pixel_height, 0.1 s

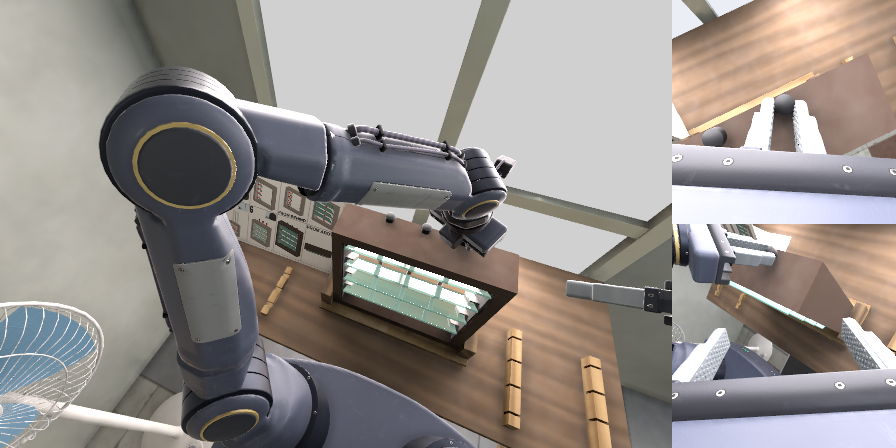R 357 373 179, -50 69 53, 86 48 19, 110. L 243 457 327, 35 90 26, 60 0 -80, 19. Base. Camera 819, 0 78 62, 100 0 0

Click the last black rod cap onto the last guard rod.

R598290446 L464237365499500501481 B500500500
